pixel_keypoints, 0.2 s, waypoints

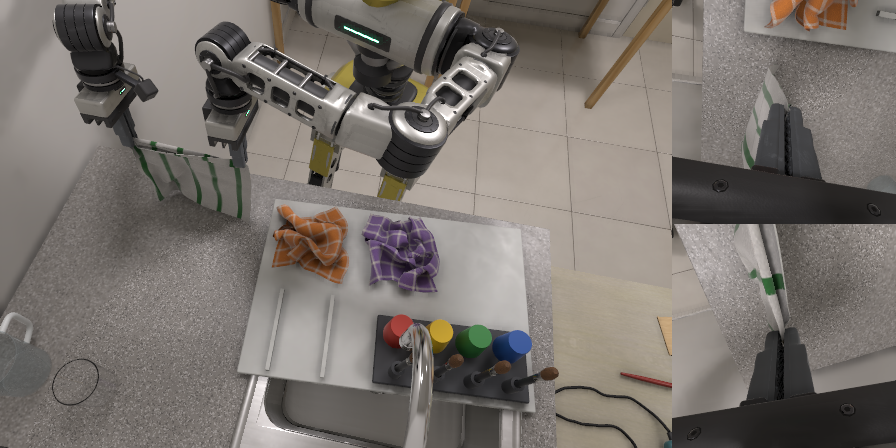R -376 -156 789, -7 60 80, -19 78 -60, 3. L -171 -117 776, -7 60 80, -20 77 -60, 2. Base. Camera 1011, 3 -46 -89

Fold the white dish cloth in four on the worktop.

R258289463284375461279385464 L389324462396417463399407460 B500500500
